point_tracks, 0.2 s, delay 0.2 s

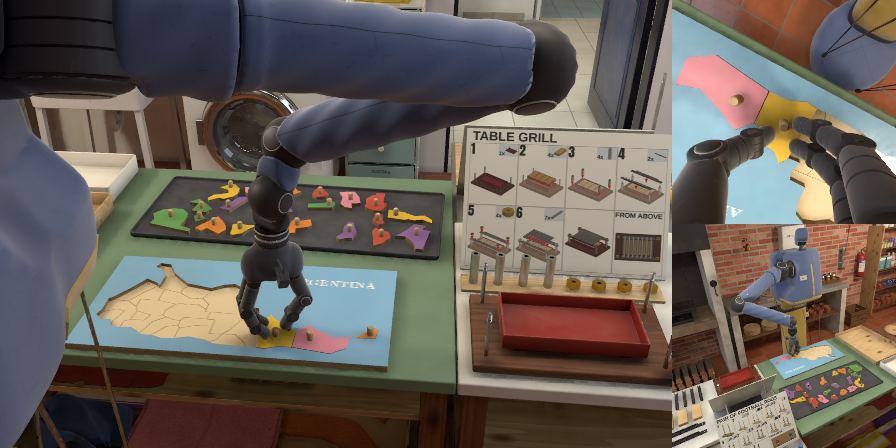R -115 182 1343, -2 87 50, -96 12 -24, 18, tips 0 -22 177, 15 19 178, -15 17 177. Base. Camera 1670, -2 -86 -50
0: (271.5, 267.0, 1.283)
1: (283.1, 319.4, 1.348)
2: (262.9, 322.5, 1.339)
3: (0.000, -0.022, 0.177)
4: (0.015, 0.019, 0.178)
5: (-0.015, 0.017, 0.177)
base: (0.000, 0.000, 0.000)

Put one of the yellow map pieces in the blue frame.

0: (271.4, 261.7, 1.277)
1: (283.4, 314.5, 1.341)
2: (262.3, 317.7, 1.332)
4: (0.015, 0.021, 0.178)
5: (-0.015, 0.019, 0.178)
